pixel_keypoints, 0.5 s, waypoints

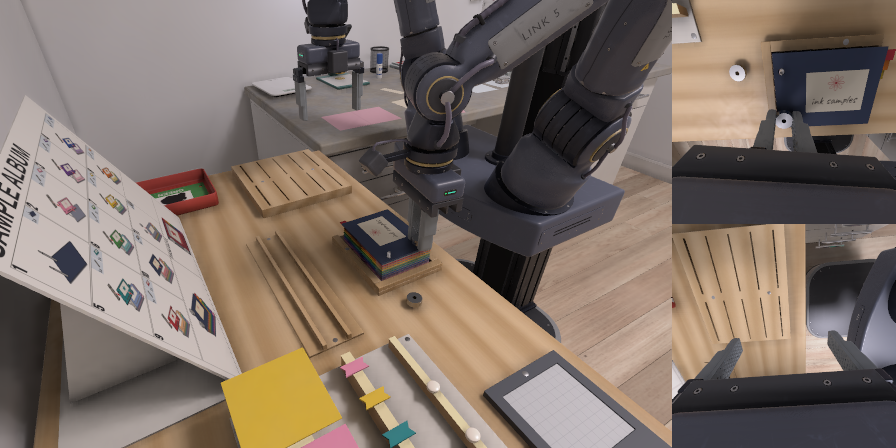R -11 -234 786, 2 83 56, 88 -28 38, 110. L 128 20 593, 3 83 56, -34 -52 79, 19. Base. Camera 413, -2 -83 -56

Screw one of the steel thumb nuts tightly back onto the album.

R492230500465335500521319500 L590411501574505509591533491 B500500500
